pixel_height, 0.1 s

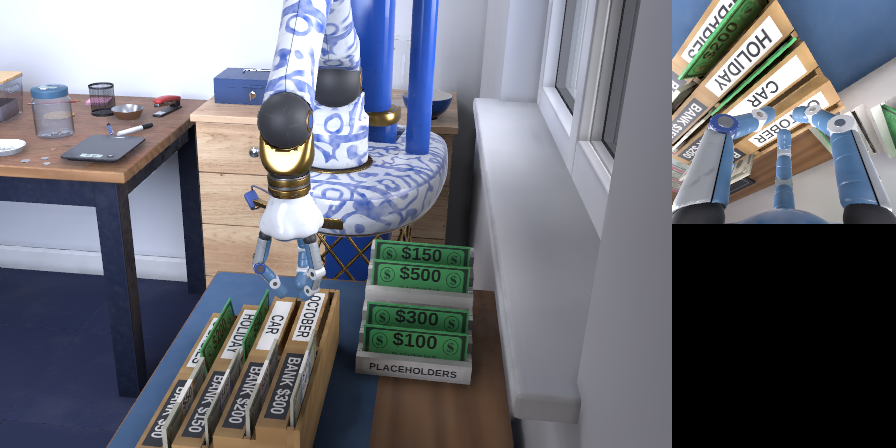R -54 517 968, 4 100 -1, 97 -4 24, 24, tips 0 -20 147, 17 10 147, -18 10 147. Base. Camera 650, 0 39 92, 100 -1 0

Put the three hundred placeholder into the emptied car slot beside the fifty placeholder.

R313282137500481501499i500500500m500500500
